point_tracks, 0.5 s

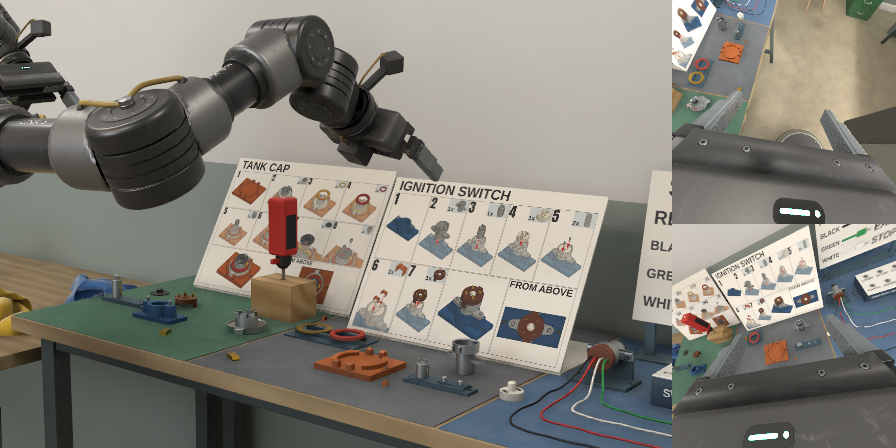R 85 -85 1435, 48 41 78, 76 24 -60, 110. L -428 -147 1602, 59 74 -31, -61 17 -77, 110. Base. Camera 491, 1 -99 -16
0: (356.5, 118.3, 1.341)
1: (360.0, 151.1, 1.474)
2: (436.1, 170.9, 1.396)
10: (15.0, 72.0, 1.639)
11: (18.4, 131.3, 1.552)
12: (88.2, 122.8, 1.652)
base: (0.000, 0.000, 0.000)

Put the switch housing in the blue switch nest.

0: (402.5, 194.9, 1.423)
1: (401.1, 227.6, 1.552)
2: (476.3, 244.9, 1.473)
10: (15.2, 72.3, 1.640)
11: (18.5, 131.5, 1.552)
12: (88.3, 123.1, 1.653)
